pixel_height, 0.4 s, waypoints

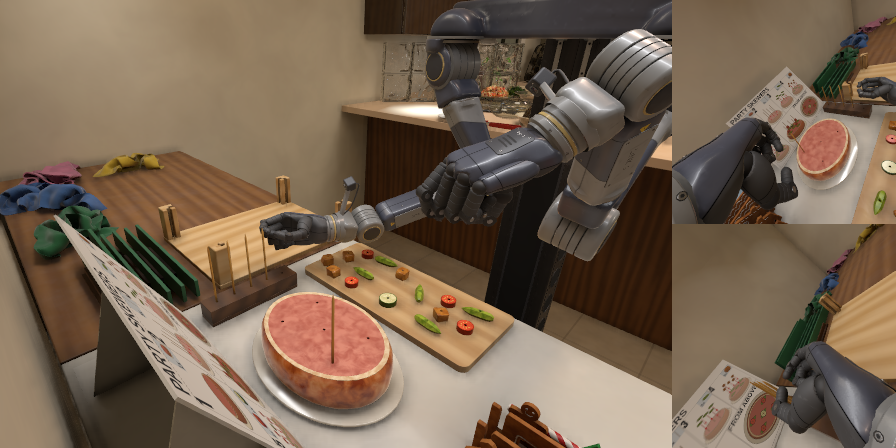R -133 359 699, -54 -4 -84, -84 0 54, 5, tips 18 33 106, 18 61 108, 6 44 74, -10 40 66, -22 39 59. L 147 206 437, -20 97 15, 97 18 14, 14, tips 17 -27 106, 17 -68 108, 6 -44 75, -10 -40 66, -21 -39 60. Base. Camera 489, 0 43 90, 100 -1 0

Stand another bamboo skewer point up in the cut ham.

R258237137500500500501t500499500i500500500m500500500r500500500l500500499 L451224283500500500499t500500500i499500500m500500500r500500500l500500500 B500500500
